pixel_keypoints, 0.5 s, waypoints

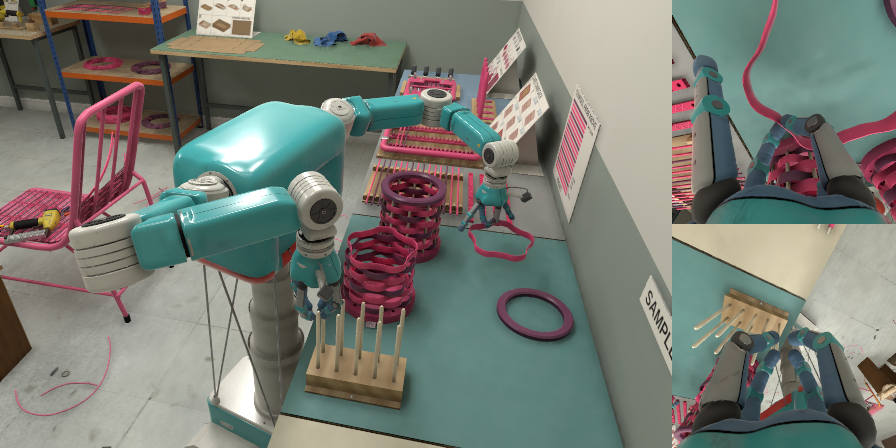R -34 144 878, -1 84 54, -83 -31 46, 19, tips 0 -16 123, 16 0 123, 0 16 123, -15 0 123. L 421 -1 1441, -1 84 54, 35 51 -79, 0, tips 0 4 121, 85 0 118, 0 -5 122, -80 0 120. Base. Camera 880, 2 -84 -54

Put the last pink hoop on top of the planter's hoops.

R479539500488630501471619498t500500500i500500500m500500499r499500500 L640424427633488430630482431t500475478i501500499m500535464r504500501 B501500500
